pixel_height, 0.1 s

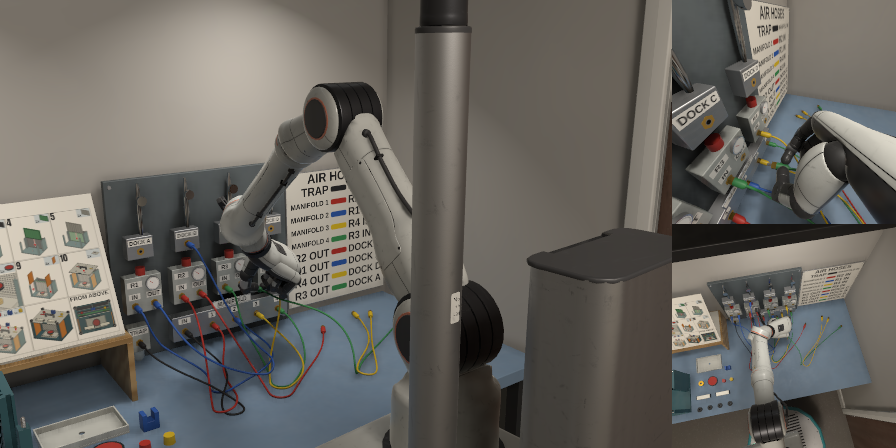R -187 549 1516, -38 84 38, 81 10 58, 0, tips 25 52 155, 26 79 157, 10 64 89, -14 61 79, -31 59 72. Base. Camera 689, 0 25 97, 100 1 0

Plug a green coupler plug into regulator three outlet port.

R252291134501500500500t501513494i502489494m500500500r500500500l501500500 B500500500
